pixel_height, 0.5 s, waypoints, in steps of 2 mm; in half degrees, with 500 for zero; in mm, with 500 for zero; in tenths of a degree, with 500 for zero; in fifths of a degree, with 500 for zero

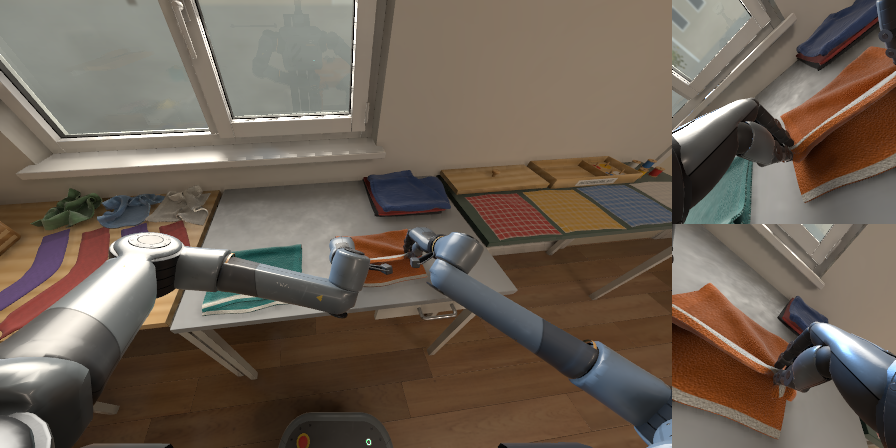R 232 560 434, -3 98 17, -13 -17 98, 1, tips 17 38 125, 24 56 126, 6 54 125, -13 48 121. L 27 558 398, -3 98 18, 13 18 -98, 0, tips 14 -38 125, 24 -54 126, 6 -56 126, -13 -48 121. Base. Head 0 45. Camera 1380, 0 71 71, 100 0 0

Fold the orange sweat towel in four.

R408260402503498500499t502526490i499485494m500492496r500500500 L343270403503498500499t505474490i499515494m500509496r500500500 B500500500 E499500
